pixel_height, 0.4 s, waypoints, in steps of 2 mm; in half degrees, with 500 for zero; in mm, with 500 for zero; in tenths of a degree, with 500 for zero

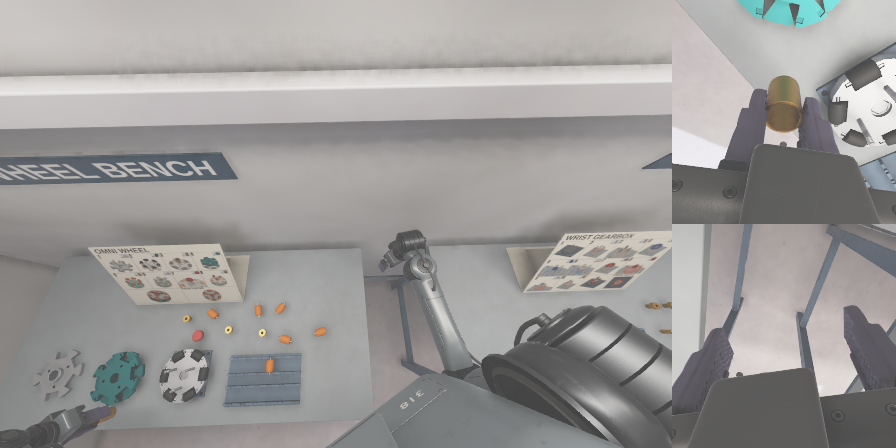R 216 827 225, 0 100 0, 88 0 47, 94. L -666 794 -231, 0 100 1, 70 0 72, 29. Base. Camera 1809, 0 91 42, 100 0 0

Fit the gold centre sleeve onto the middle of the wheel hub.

R392260491500500500500 L096417507500500500489 B479508570
